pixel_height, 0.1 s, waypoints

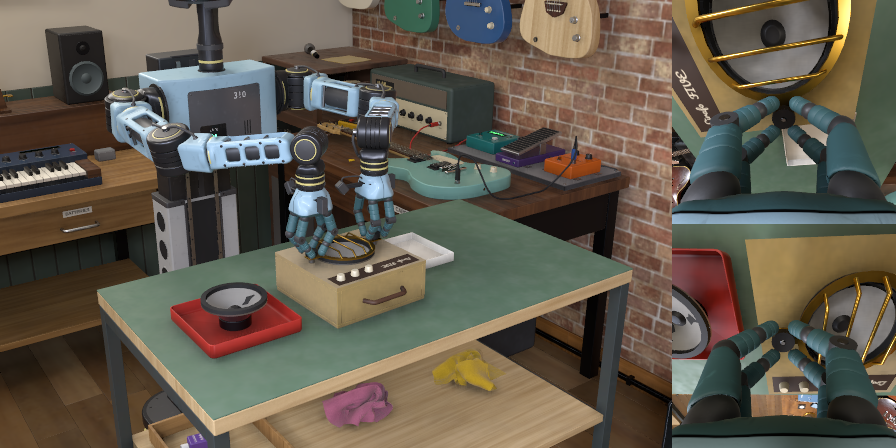R -59 648 1564, 0 100 0, 82 0 57, 9, tips 19 -13 131, 19 12 131, -19 12 131, -19 -12 131. L 75 648 1661, 0 100 0, -45 0 89, 9, tips 19 13 131, 19 -12 131, -19 -12 131, -19 12 131. Base. Camera 770, 0 36 93, 100 1 0

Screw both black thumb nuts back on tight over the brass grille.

R311247122500401500504t500499500i500502500m500502500r500497501 L373230121500401500504t500501500i500498500m500497500r500502500 B500500500
